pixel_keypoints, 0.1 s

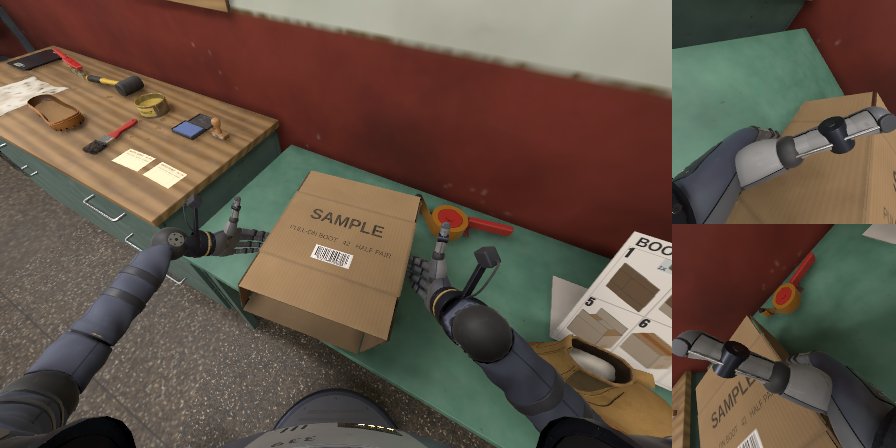R 130 83 572, -73 -29 62, 64 4 77, 96, tips 122 1 32, 22 115 120, 3 112 125, -15 113 120, -30 109 99. L -193 52 733, 95 23 22, 17 21 -96, 96, tips 122 -1 32, 22 -115 120, 4 -116 124, -13 -116 119, -30 -109 99. Base. Head 0 52. Camera 1461, 0 -62 -79

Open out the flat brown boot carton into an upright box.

R622621511552587504579563497t500500500m500500500r500500500l500500500 L378521491422545490428518475t500500499i500500500m500500500r500500500l500500500 B500500500 E500499
